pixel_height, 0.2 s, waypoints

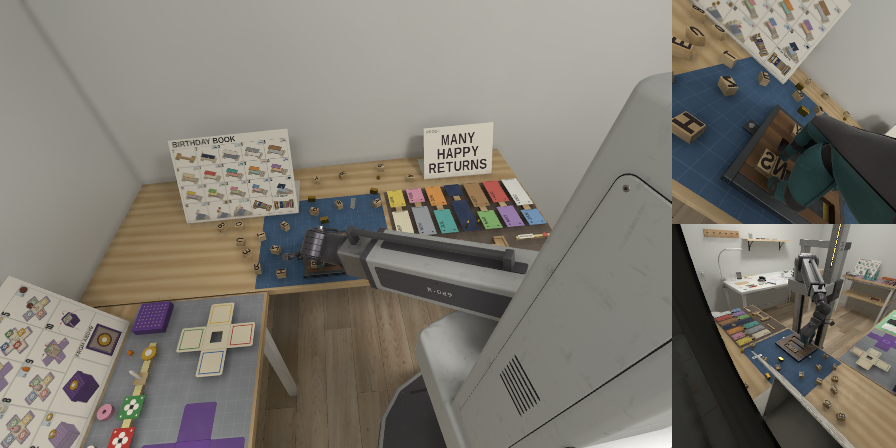R -116 816 627, 1 100 -1, -5 1 100, 7, tips 15 26 122, 16 64 122, 7 33 70, -8 29 64, -17 31 56. Base. Camera 848, -6 72 69, 100 8 0

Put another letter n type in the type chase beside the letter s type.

R319259032500500500493t501505499i501496499m500500500r500500499l501500500 B500500500
